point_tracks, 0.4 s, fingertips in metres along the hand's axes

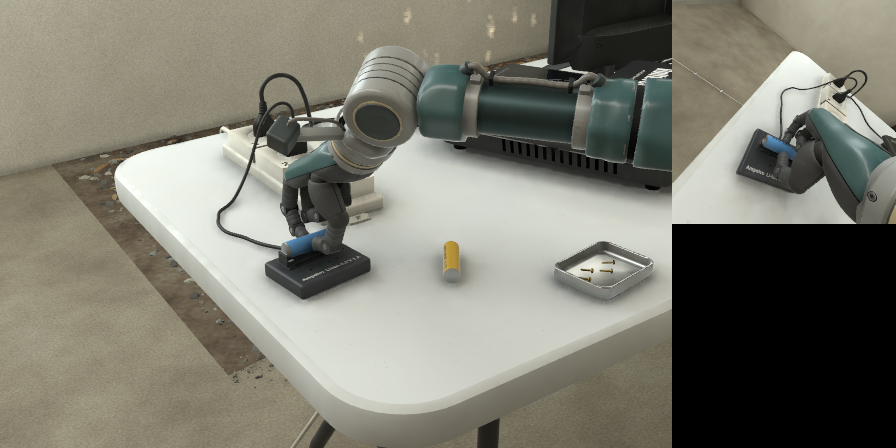R -25 26 948, -2 91 41, -54 -36 76, 4, tips 17 33 106, 19 59 109, 6 45 63, -10 44 56, -22 42 51. Camera 467, -4 -90 -44
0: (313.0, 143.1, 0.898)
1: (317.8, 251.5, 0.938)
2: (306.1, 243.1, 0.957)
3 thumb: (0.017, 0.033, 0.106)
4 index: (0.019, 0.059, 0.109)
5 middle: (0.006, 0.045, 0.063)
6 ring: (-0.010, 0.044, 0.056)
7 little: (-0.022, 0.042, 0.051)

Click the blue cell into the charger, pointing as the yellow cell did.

0: (316.2, 143.2, 0.901)
1: (319.2, 250.6, 0.942)
2: (310.3, 243.5, 0.958)
3 thumb: (0.020, 0.050, 0.095)
4 index: (0.023, 0.037, 0.092)
7 little: (-0.021, 0.042, 0.051)
